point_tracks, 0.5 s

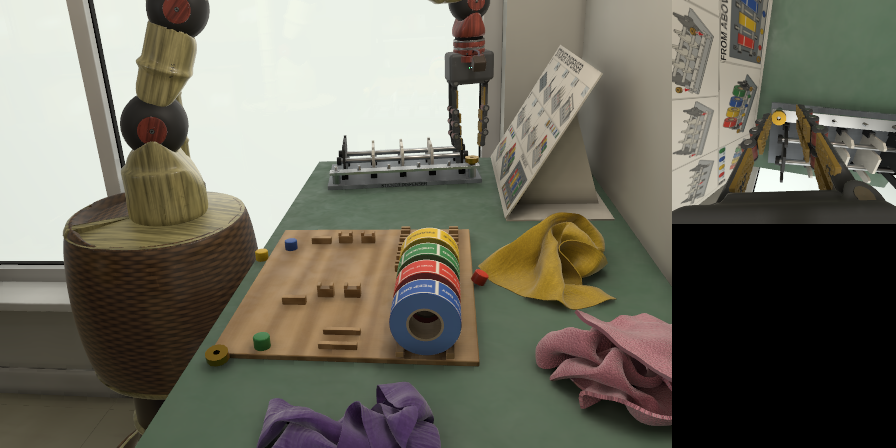R 285 -186 1369, 8 93 37, -99 10 -6, 40. Camera 450, -7 -93 -36
0: (468.0, 79.6, 1.325)
1: (481.7, 134.9, 1.371)
2: (454.1, 137.5, 1.367)

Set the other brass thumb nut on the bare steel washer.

0: (443.3, 90.4, 1.228)
1: (458.1, 149.7, 1.274)
2: (427.7, 151.2, 1.277)
